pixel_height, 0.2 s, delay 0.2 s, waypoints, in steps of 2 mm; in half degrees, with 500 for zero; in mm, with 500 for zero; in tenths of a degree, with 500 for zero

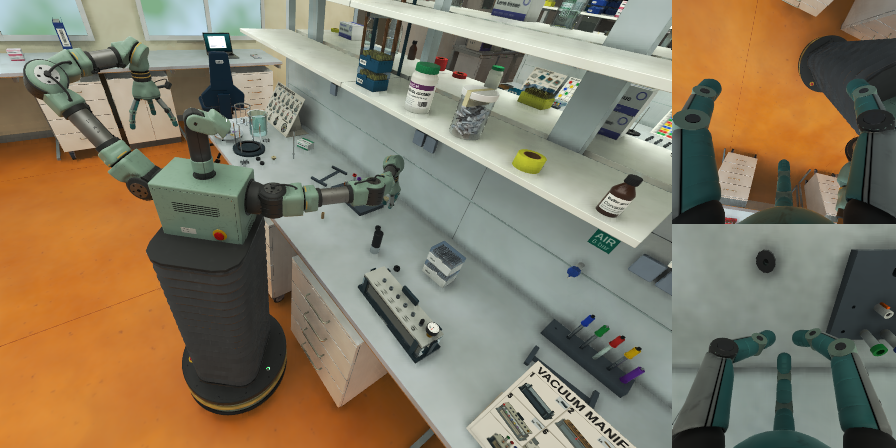R 363 874 1230, 15 98 11, -9 -10 99, 24, tips 0 -20 147, 17 10 146, -17 10 146. L -659 533 1170, -1 100 1, 100 1 -9, 142, tips 0 82 147, 71 -41 147, -71 -41 147. Base. Camera 1903, 7 64 76, 99 -11 0

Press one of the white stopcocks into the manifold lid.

R386201515499500499499t500501500i500500500m500500500 L152119682499500499500 B574560503
